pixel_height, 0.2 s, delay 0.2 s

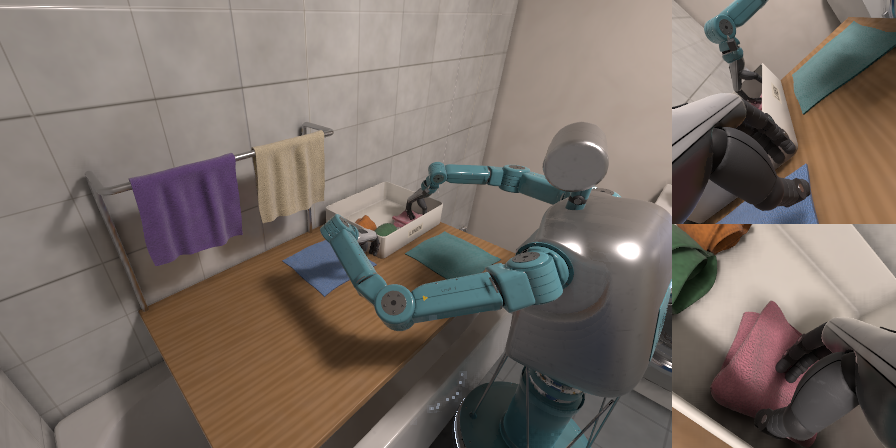R 343 716 1242, 17 97 -19, -64 25 72, 44, tips 15 17 124, 21 77 125, 4 76 125. L 102 664 898, 15 97 17, -65 22 -72, 30, tips 15 -24 125, 21 -69 126, 4 -69 126. Base. Camera 762, -1 51 86, 100 1 0

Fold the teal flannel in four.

R417216048500500500501t500500500i500500500m500501500 L368255098t500500500i500500500m500499500
